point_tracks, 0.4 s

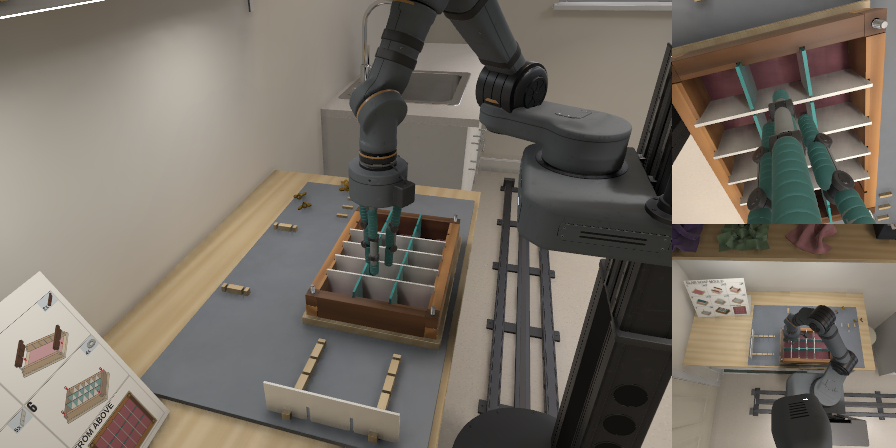R 78 69 944, 4 86 50, -98 14 -16, 28. Base. Camera 671, -3 -86 -50
0: (376.8, 203.4, 0.884)
1: (388.7, 257.7, 0.948)
2: (364.3, 261.4, 0.940)
base: (0.000, 0.000, 0.000)

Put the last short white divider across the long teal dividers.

0: (360.1, 237.6, 0.799)
1: (374.1, 295.0, 0.863)
2: (347.2, 299.3, 0.855)
